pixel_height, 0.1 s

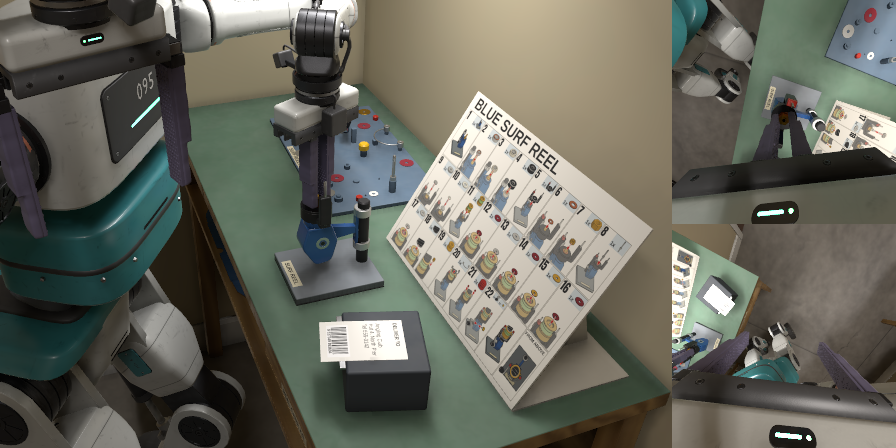R -199 353 560, 0 100 0, -78 0 -63, 128. L -22 600 955, -1 100 1, 69 0 72, 17. Base. Camera 757, 1 56 83, 100 -1 0

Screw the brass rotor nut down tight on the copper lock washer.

R110193405 L316194158500500500515 B500500500
